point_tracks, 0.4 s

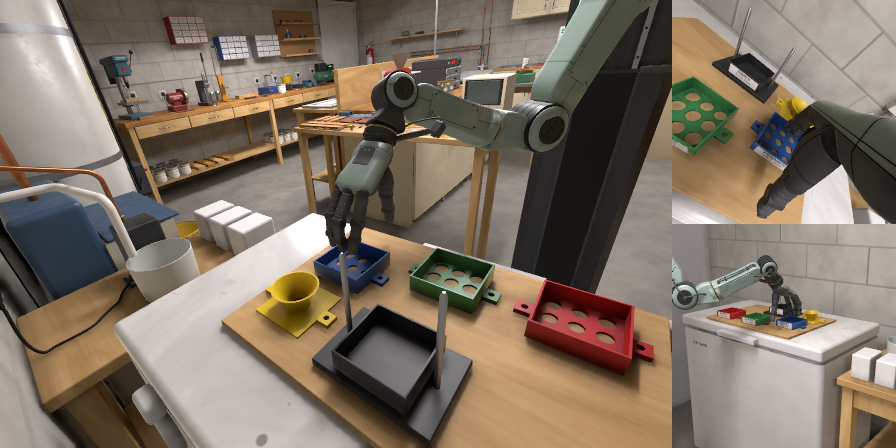R 68 10 611, 10 88 47, -65 41 -64, 115, tips 19 -13 148, 27 125 149, 5 126 150, -16 126 145. Camera 373, -10 -88 -46
0: (366.6, 169.4, 0.555)
1: (388.1, 214.5, 0.654)
2: (348.4, 243.7, 0.568)
3: (0.019, -0.013, 0.148)
4: (0.027, 0.125, 0.149)
5: (0.005, 0.126, 0.150)
6: (-0.016, 0.126, 0.145)

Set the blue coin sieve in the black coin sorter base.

0: (358.6, 168.6, 0.534)
1: (382.1, 215.3, 0.633)
2: (339.7, 245.7, 0.547)
